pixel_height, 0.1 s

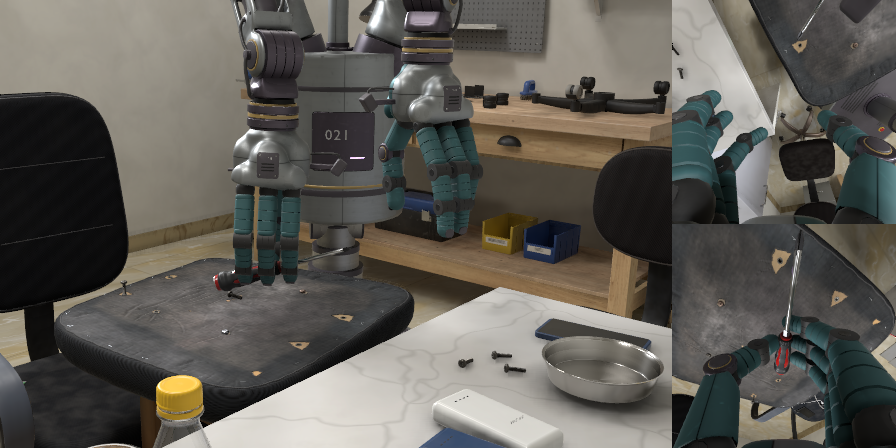R -107 405 1303, -3 100 -2, -1 -2 -100, 15, tips 0 -22 231, 37 9 233, 0 21 235, -37 23 234. L 147 300 1330, 0 100 -1, -49 1 87, 151, tips 0 74 232, 37 -117 235, 0 -104 235, -37 -43 235. Camera 461, 0 25 97, 100 -1 0

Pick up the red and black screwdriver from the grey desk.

R266273040502462501486t500512496i500499500m500487495r500492497 L420203161500500500502t500502500i500505501m500505501r500504498
